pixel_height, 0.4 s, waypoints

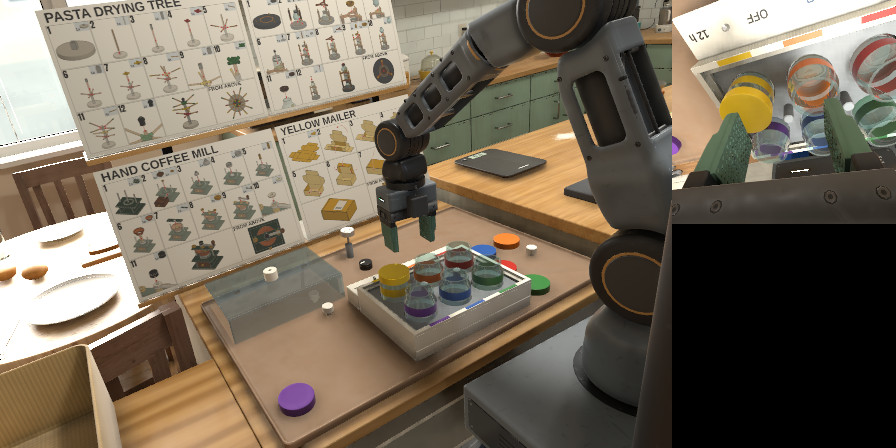R 83 401 799, -1 100 -3, 93 2 38, 64. Base. Camera 552, -5 41 91, 99 13 0

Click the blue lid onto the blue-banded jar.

R459221124489538497507 B500500500
